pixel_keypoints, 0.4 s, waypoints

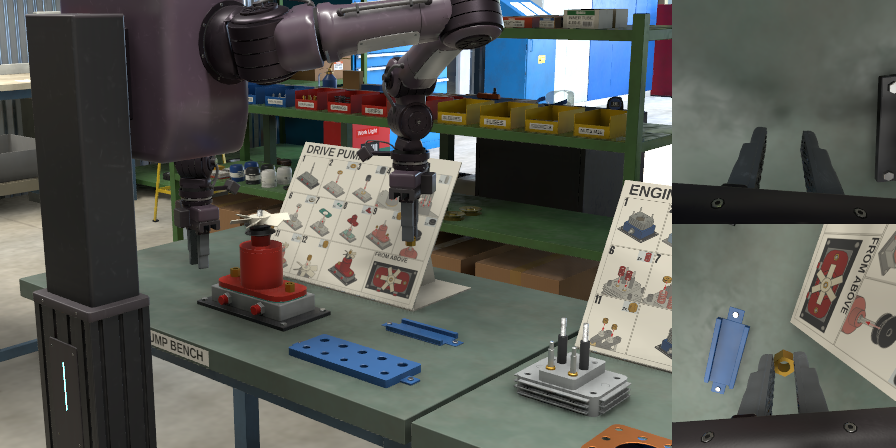R 135 17 1737, 1 97 24, 34 -23 91, 16. L -282 75 1955, 1 97 24, 57 19 -80, 29. Base. Camera 574, -1 -97 -23

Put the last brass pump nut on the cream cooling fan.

R495374504496474505498469503 L361468500369557500358549500 B500500500
